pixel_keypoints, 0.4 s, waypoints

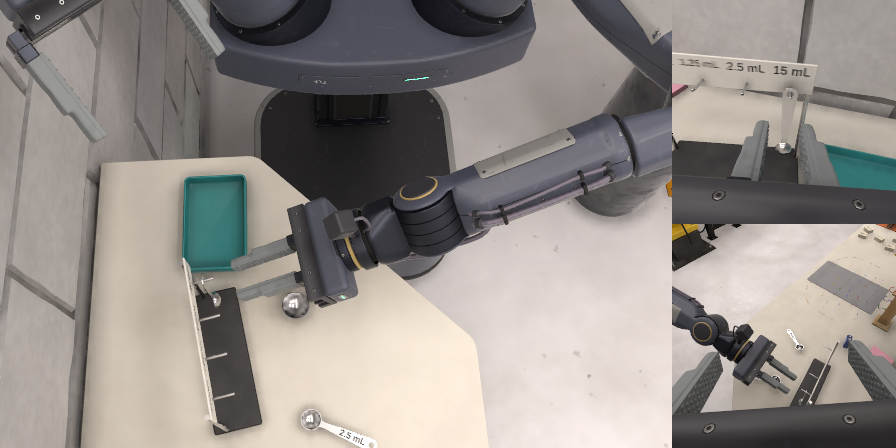R -147 -113 564, 54 78 32, -70 63 -35, 110. L -104 63 813, -92 32 21, -23 -91 35, 26. Camera 901, 0 -36 -93

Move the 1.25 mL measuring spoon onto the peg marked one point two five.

R218113500378225500251359500 L476542518382567520388616522
